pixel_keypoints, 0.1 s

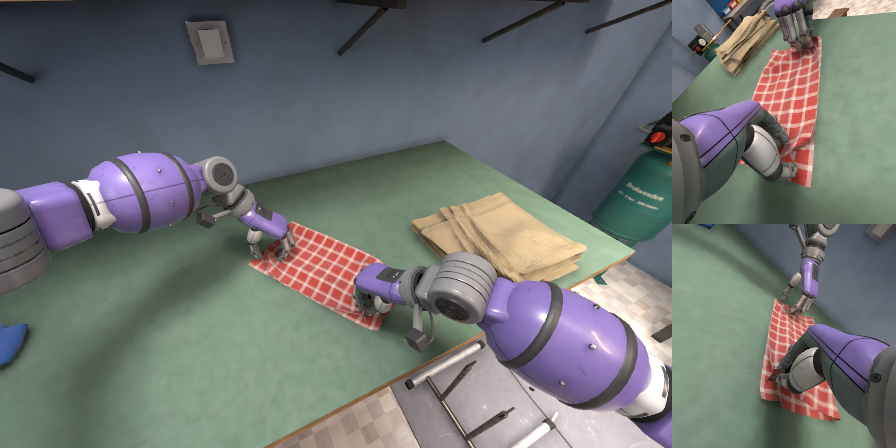R 62 165 521, -7 69 72, -71 -54 45, 0, tips 15 42 123, 21 55 126, 4 55 125, -13 50 122. L -155 73 631, -15 74 65, -98 -5 -17, 34, tips 15 -22 124, 21 -71 126, 4 -71 125, -13 -72 121. Base. Head 8 42. Camera 495, 0 -74 -67

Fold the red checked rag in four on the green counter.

R541572505533627504526617504t502512494i499490496m500496498r500500499 L433486509423543509443543507t500500500i500499500m500500500r500500500 B500500500
